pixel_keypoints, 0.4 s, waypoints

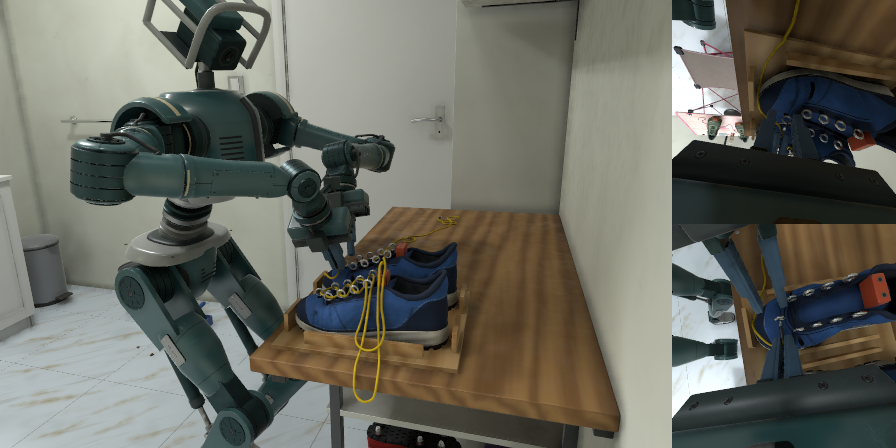R 3 74 1004, 32 71 63, 93 -12 -34, 4. L 15 55 1064, 4 97 -25, 93 -13 -34, 22. Base. Camera 435, -3 -96 -27

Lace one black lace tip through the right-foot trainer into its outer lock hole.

R482496508498560507506560509 L507462498516543499502545495 B500500500
